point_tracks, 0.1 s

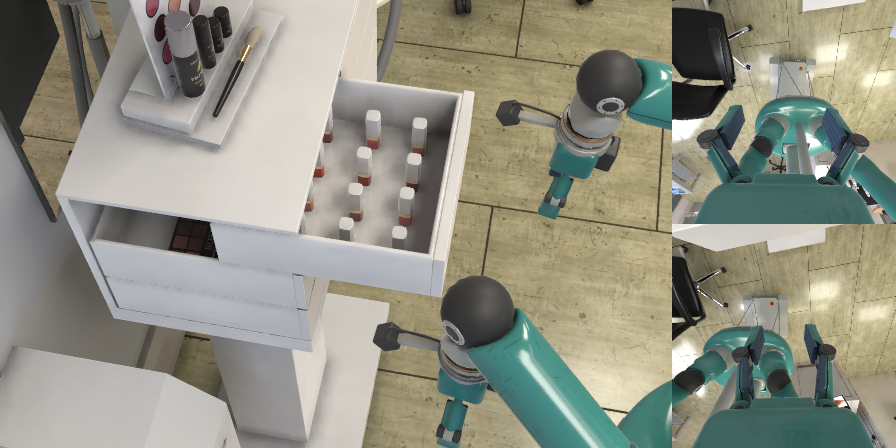R 287 -46 1419, -9 49 87, 32 -81 49, 53. L 148 208 1265, 4 52 85, 35 -81 48, 96. Camera 1332, -4 -52 -85
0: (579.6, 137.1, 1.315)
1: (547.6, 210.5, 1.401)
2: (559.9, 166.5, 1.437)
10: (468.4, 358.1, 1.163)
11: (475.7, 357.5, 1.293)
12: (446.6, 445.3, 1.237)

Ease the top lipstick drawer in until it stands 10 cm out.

0: (576.6, 143.9, 1.346)
1: (536.1, 199.7, 1.441)
2: (541.0, 180.2, 1.458)
10: (468.7, 358.0, 1.163)
11: (475.8, 357.5, 1.293)
12: (446.7, 445.2, 1.237)
